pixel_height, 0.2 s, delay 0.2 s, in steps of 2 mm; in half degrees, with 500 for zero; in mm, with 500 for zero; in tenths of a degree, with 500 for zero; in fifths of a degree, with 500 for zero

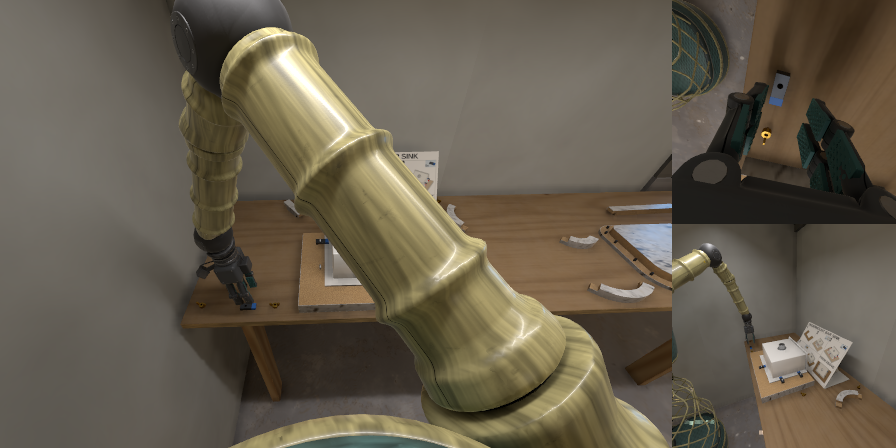R -264 697 498, 12 99 1, -4 0 100, 45. Base. Head -19 41. Camera 1608, 0 66 75, 100 0 0

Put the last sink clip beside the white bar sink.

R241295452500500502500 B500500500
